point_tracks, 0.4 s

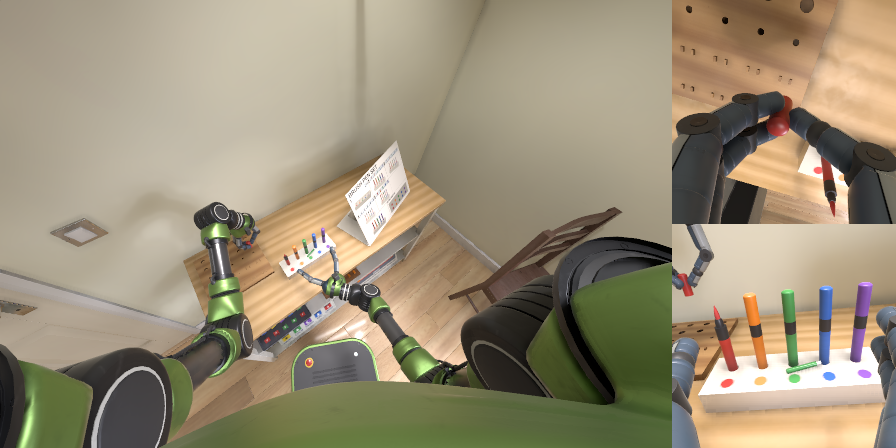R -74 145 867, -59 -68 44, 81 -50 32, 126, tips 0 -75 145, 12 74 147, -12 74 147. L -342 74 882, -10 59 80, 68 -54 49, 2, tips 0 11 144, 12 -8 146, -12 -9 146. Base. Camera 939, 0 -54 -84
0: (334.3, 285.1, 0.815)
1: (299.8, 271.1, 0.843)
2: (331.3, 250.3, 0.890)
3: (0.000, -0.075, 0.145)
4: (0.012, 0.074, 0.147)
5: (-0.012, 0.074, 0.147)
10: (240.9, 223.8, 0.786)
11: (250.5, 240.1, 0.888)
12: (245.6, 243.4, 0.877)
13: (0.000, 0.011, 0.144)
14: (0.012, -0.008, 0.146)
15: (-0.012, -0.009, 0.146)
base: (0.000, 0.000, 0.000)

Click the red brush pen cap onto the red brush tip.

0: (334.4, 285.2, 0.815)
1: (299.9, 271.1, 0.843)
2: (331.3, 250.3, 0.890)
10: (265.1, 226.6, 0.749)
11: (271.8, 243.4, 0.850)
12: (266.4, 244.4, 0.844)
13: (0.000, -0.004, 0.137)
14: (0.012, 0.004, 0.141)
15: (-0.012, 0.003, 0.141)
